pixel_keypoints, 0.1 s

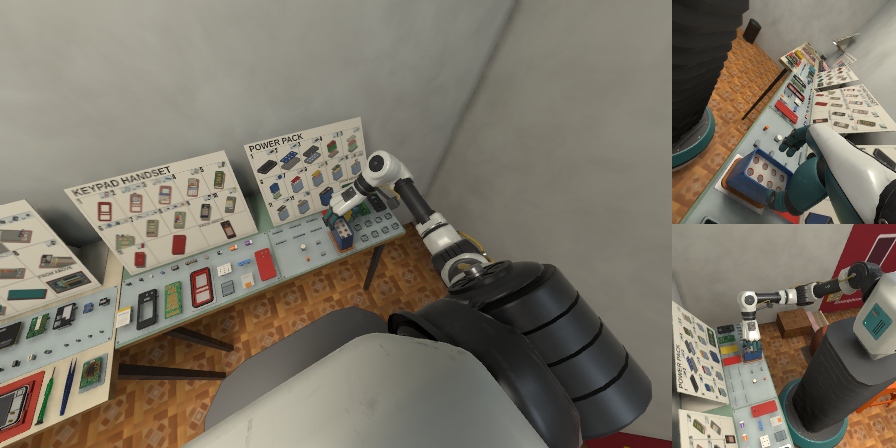R 17 -6 723, -9 53 84, -91 29 -28, 56, tips 15 11 124, 24 82 126, 6 83 126, -10 40 66, -22 39 60. Base. Head -29 54. Camera 1506, 0 -57 -82

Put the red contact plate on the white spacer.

R509461500t500500500i500500500m501501500r500500500l500500500 B500499502 E501500
